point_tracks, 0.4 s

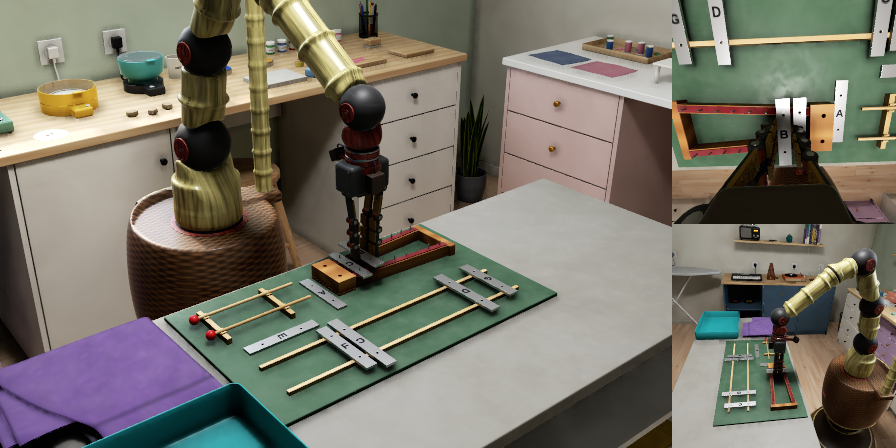R 51 43 1563, 1 90 44, -80 28 -54, 21. Base. Camera 789, -1 -90 -44
0: (361.3, 188.0, 1.510)
1: (369.6, 242.1, 1.574)
2: (352.9, 248.4, 1.552)
base: (0.000, 0.000, 0.000)

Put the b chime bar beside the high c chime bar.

0: (361.6, 191.4, 1.513)
1: (368.2, 245.9, 1.575)
2: (354.7, 250.9, 1.557)
